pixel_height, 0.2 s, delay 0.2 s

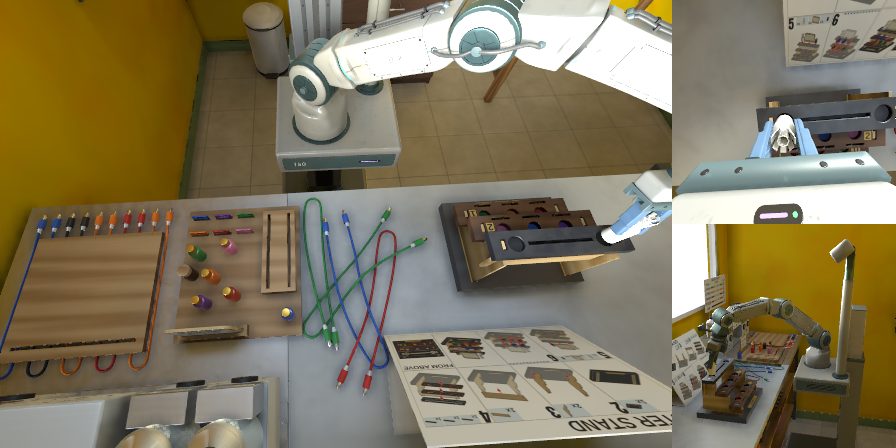R 540 498 211, 1 97 -26, -100 0 -7, 29. Base. Camera 740, 1 92 40, 100 -1 0

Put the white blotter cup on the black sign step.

R625228233500500500471
